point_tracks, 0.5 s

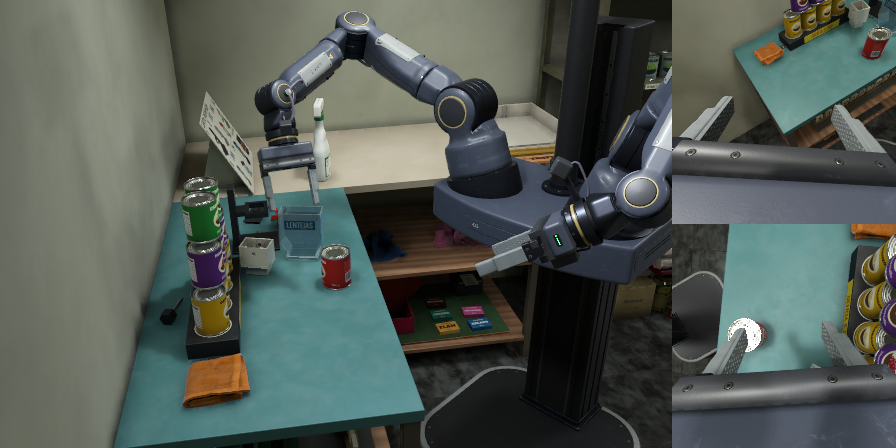R -88 -46 1348, 18 98 -2, -95 17 -27, 83. L 238 51 963, -80 38 46, 42 -19 89, 110. Base. Camera 766, -4 -90 -44
0: (282.9, 145.4, 1.350)
1: (316.4, 197.3, 1.361)
2: (269.3, 205.2, 1.334)
10: (570.4, 227.3, 0.908)
11: (500.9, 247.3, 1.021)
12: (483.9, 268.0, 0.906)
base: (0.000, 0.000, 0.000)

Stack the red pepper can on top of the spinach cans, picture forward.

0: (314.7, 177.5, 1.403)
1: (348.9, 224.9, 1.425)
2: (306.9, 236.1, 1.386)
10: (570.7, 227.3, 0.909)
11: (501.1, 247.3, 1.021)
12: (484.2, 267.9, 0.906)
